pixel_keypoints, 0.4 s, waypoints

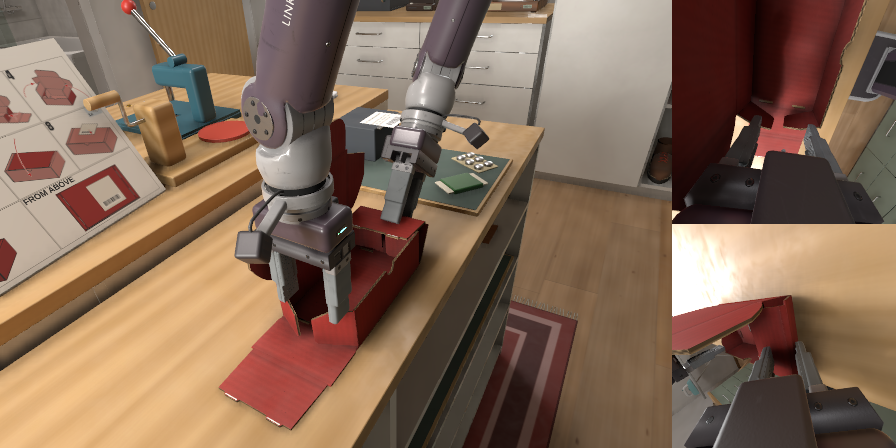R 91 -12 651, -27 96 2, 47 11 88, 33. L -27 85 505, 7 84 54, 83 25 -49, 62. Base. Camera 407, -7 -84 -53

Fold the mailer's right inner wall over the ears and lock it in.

R562376417542507469560494473 L465486509503634511450600506 B500500500
